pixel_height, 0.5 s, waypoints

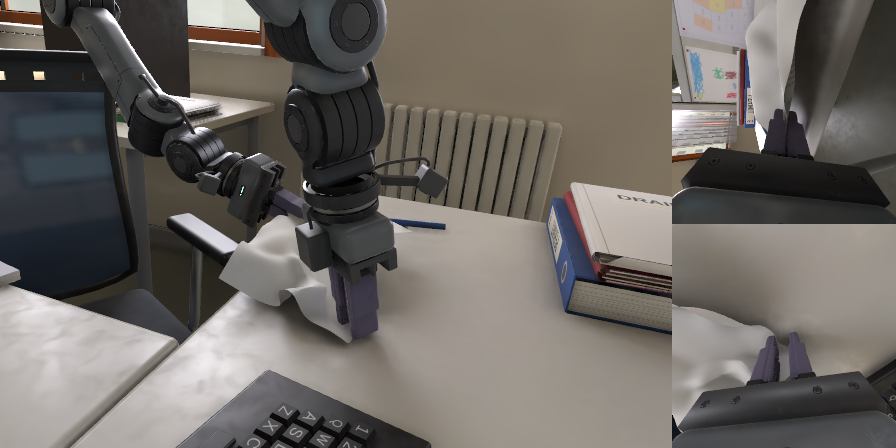R 41 275 451, 18 98 10, 46 0 -89, 18. L -17 268 694, 88 34 -32, -32 94 12, 6. Base. Camera 291, 3 36 93, 100 -7 0

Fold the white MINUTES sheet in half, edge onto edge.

R357275062498495499501 L310221022500499500494 B500500500
